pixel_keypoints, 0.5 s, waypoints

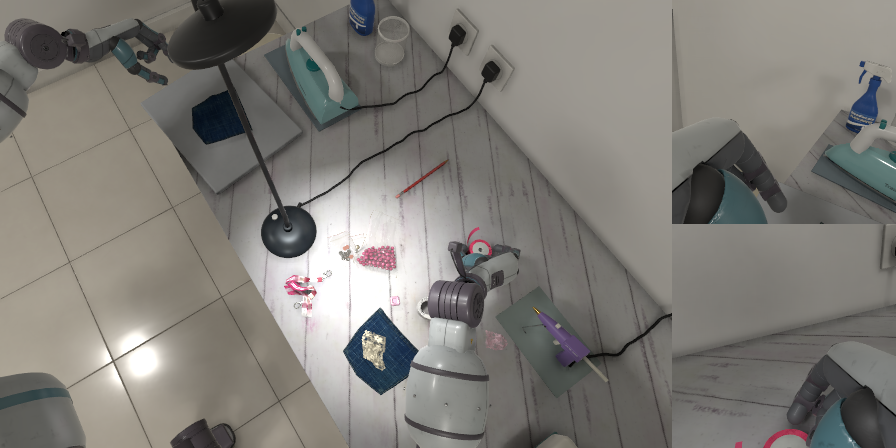R 335 58 1027, -1 -30 95, 100 -1 1, 39, tips 24 17 144, 22 99 146, 9 55 93. L -392 -360 1018, 61 40 68, -23 91 -34, 25, tips 21 -27 153, 22 -89 155, 9 -55 93. Camera 986, 2 -35 -94

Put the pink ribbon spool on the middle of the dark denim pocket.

R660568507633537507650536507t501511491i503488490 L281211501326279500334252502t500499500i500500500m500500501
